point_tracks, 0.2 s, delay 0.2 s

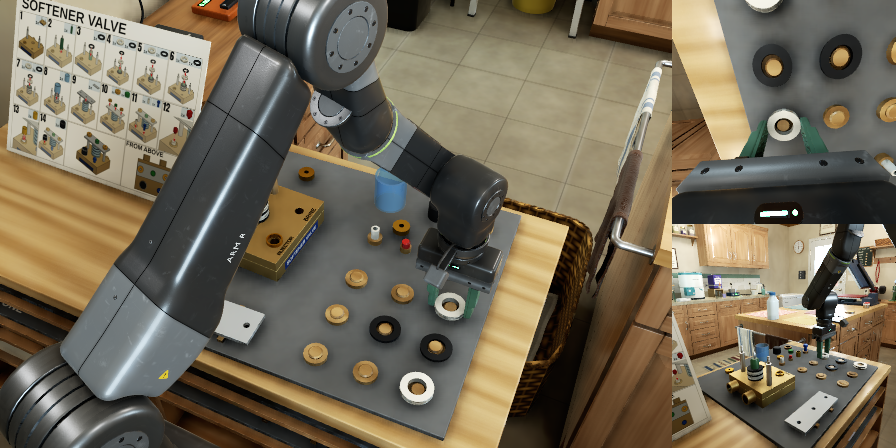R 175 119 1033, 0 71 70, -90 -31 32, 46. Base. Camera 1677, -1 -71 -71
0: (460.0, 247.2, 0.948)
1: (470.9, 308.9, 1.023)
2: (429.6, 293.9, 1.043)
base: (0.000, 0.000, 0.000)

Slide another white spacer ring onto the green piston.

0: (433.7, 212.6, 0.929)
1: (445.0, 277.4, 1.004)
2: (407.2, 264.0, 1.024)
